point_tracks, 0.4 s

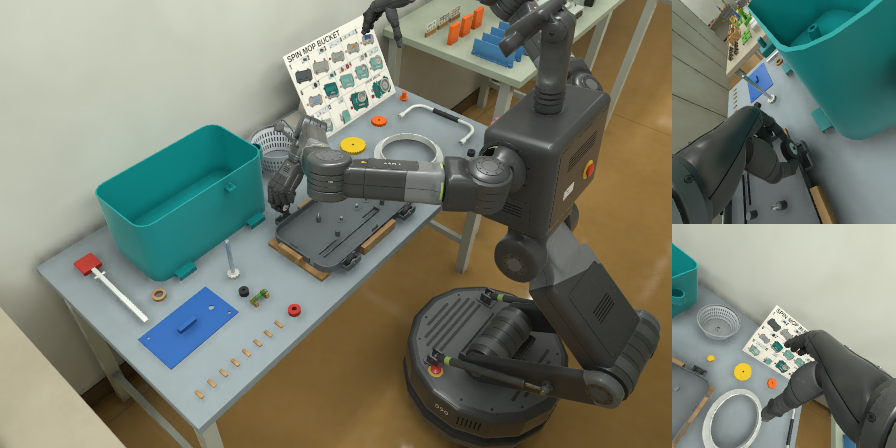R 125 -506 1523, 0 71 71, -75 -47 47, 96, tips 15 -12 123, 21 106 124, 4 106 125, -13 107 122, -28 104 102. L -146 -57 1559, 0 71 71, 65 -53 54, 21, tips 15 -21 124, 15 -69 125, 7 -45 62, -10 -44 56, -22 -41 51. Base. Camera 1848, 0 -71 -71
0: (384.0, -8.9, 1.438)
1: (398.6, 42.3, 1.496)
2: (364.6, 28.9, 1.550)
3: (0.015, -0.012, 0.123)
4: (0.021, 0.106, 0.124)
5: (0.004, 0.106, 0.125)
6: (-0.013, 0.107, 0.122)
7: (-0.028, 0.104, 0.102)
10: (279.2, 168.6, 1.474)
11: (287.3, 198.6, 1.570)
12: (276.8, 206.2, 1.548)
13: (0.015, -0.021, 0.124)
14: (0.015, -0.069, 0.125)
15: (0.007, -0.045, 0.062)
16: (-0.010, -0.044, 0.056)
17: (-0.022, -0.041, 0.051)
base: (0.000, 0.000, 0.000)

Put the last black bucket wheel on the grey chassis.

0: (384.1, -9.0, 1.438)
1: (398.6, 42.3, 1.496)
2: (364.6, 28.8, 1.550)
10: (279.8, 172.1, 1.486)
11: (285.8, 202.9, 1.578)
12: (279.3, 207.7, 1.564)
13: (0.016, -0.032, 0.122)
14: (0.017, -0.058, 0.122)
15: (0.007, -0.044, 0.063)
16: (-0.010, -0.043, 0.056)
